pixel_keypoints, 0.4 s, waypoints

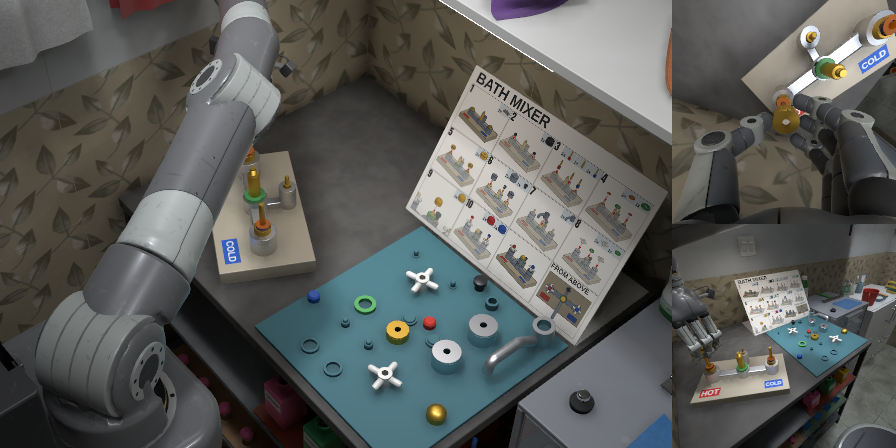R -165 -192 1870, -2 74 68, -49 58 -65, 34, tips 0 -27 175, 30 20 176, 0 30 178, -30 21 176. Base. Camera 1343, 0 -71 -71

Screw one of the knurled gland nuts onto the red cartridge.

R408281513416353510405370515t500507498i500500500m500486496r500500500 B500500499
